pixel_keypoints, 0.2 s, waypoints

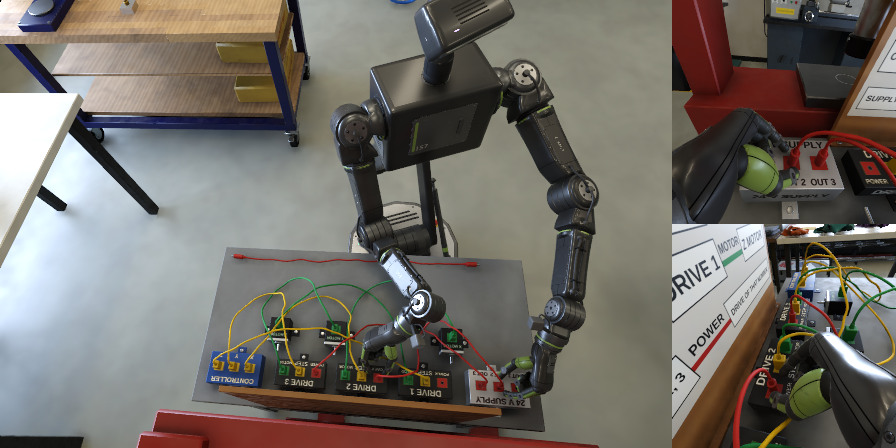R 103 367 1015, -2 93 37, -98 -9 17, 12, tips 14 28 125, 15 66 125, 6 44 74, -10 40 66, -22 39 59. L 407 385 972, -59 51 63, -18 -84 51, 12, tips 15 -28 125, 15 -66 126, 7 -44 74, -10 -40 66, -21 -39 59. Base. Camera 1137, -8 -47 -88

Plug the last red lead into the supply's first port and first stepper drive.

R544639480546701483535699482t501500500i500500500m500500500r500500502l500501499 L724710481674724481679741484t500500500i500501500m500500500r500500499l501500499 B500500500
